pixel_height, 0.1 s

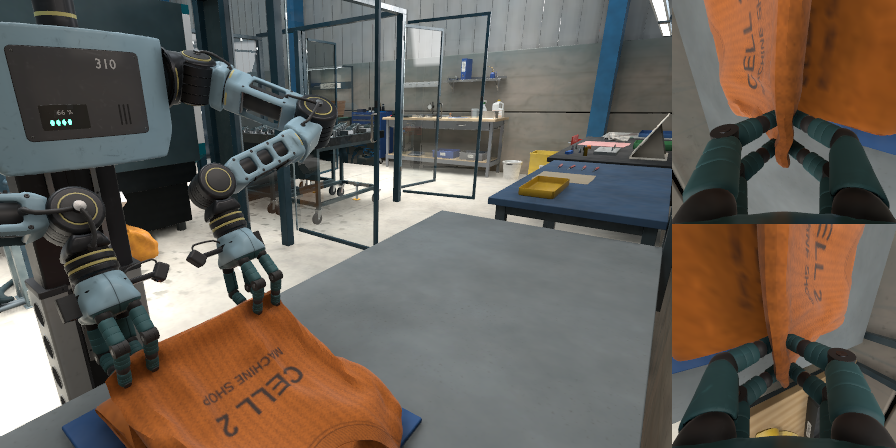R -269 338 437, 39 86 -32, 67 -50 -55, 2, tips 17 -11 129, 19 7 128, -19 9 129, -19 -7 128. L -132 337 603, 39 87 -32, -67 50 55, 2, tips 19 10 128, 19 -8 128, -19 -11 129, -19 9 128. Base. Camera 486, -1 31 95, 100 2 0

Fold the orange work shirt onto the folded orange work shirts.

R130377126500500500498t501525485i500467474m500464473r500534473 L253311126500500500498t500477486i500533476m500536473r500466475 B500500500
